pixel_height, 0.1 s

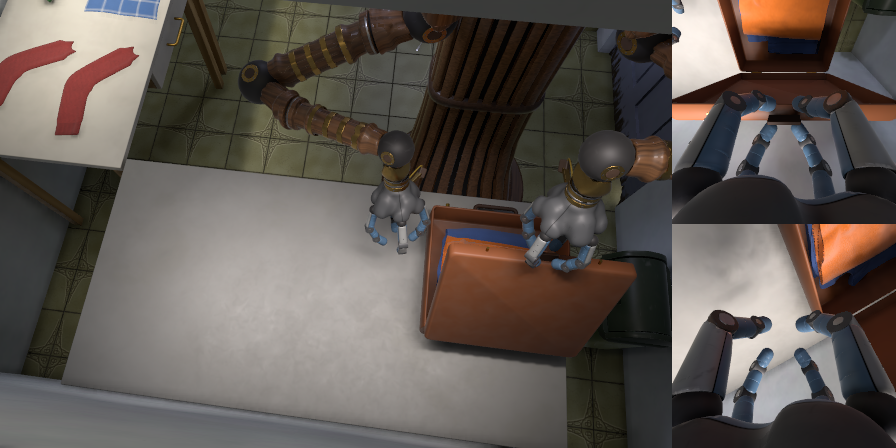R 133 1279 418, 8 90 -44, 10 -45 -89, 55, tips 0 -37 179, 37 0 179, 0 37 179, -38 0 179. L 408 1025 301, -4 96 -29, 79 21 58, 39, tips 0 30 179, 30 0 179, 0 -29 178, -29 0 178. Base. Camera 1477, -2 94 34, 100 2 0

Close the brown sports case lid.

R397236199500500500501t500500500i500500500m500500500r500500500 L544251450497501501504t500500499i501500500m500496502r497497502 B500500500
